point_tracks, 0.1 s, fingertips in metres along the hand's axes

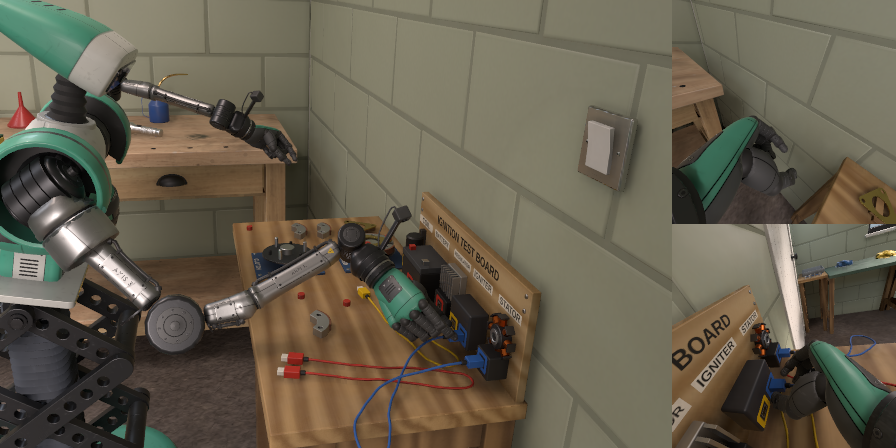R 189 175 1058, 75 61 24, 5 31 -95, 15, tips 15 26 124, 15 69 125, 6 43 73, -10 40 65, -22 39 59. L -125 -179 1721, 65 76 6, -31 33 -89, 15, tips 14 -26 124, 15 -68 125, 7 -43 74, -10 -41 66, -22 -39 60. Base. Camera 598, 3 -93 -36
0: (395.3, 285.0, 1.028)
1: (444.8, 321.9, 1.074)
2: (449.4, 331.5, 1.041)
3 thumb: (0.015, 0.026, 0.124)
4 index: (0.015, 0.069, 0.125)
5 middle: (0.006, 0.043, 0.073)
6 ring: (-0.010, 0.040, 0.065)
7 little: (-0.022, 0.039, 0.059)
10: (260.9, 124.7, 1.715)
11: (287.2, 159.6, 1.706)
12: (291.9, 156.6, 1.737)
13 thumb: (0.014, -0.026, 0.124)
14 index: (0.015, -0.068, 0.125)
15 middle: (0.007, -0.043, 0.074)
16 ring: (-0.010, -0.041, 0.066)
17 little: (-0.022, -0.039, 0.060)
base: (0.000, 0.000, 0.000)

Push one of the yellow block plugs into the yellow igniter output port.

0: (388.1, 274.7, 1.016)
1: (436.3, 311.0, 1.069)
2: (442.3, 320.3, 1.036)
4 index: (0.015, 0.068, 0.125)
5 middle: (0.006, 0.044, 0.074)
6 ring: (-0.010, 0.040, 0.066)
7 little: (-0.022, 0.039, 0.060)
10: (260.7, 124.6, 1.714)
11: (287.1, 159.5, 1.705)
12: (291.8, 156.5, 1.737)
15 middle: (0.007, -0.044, 0.074)
17 little: (-0.021, -0.039, 0.060)
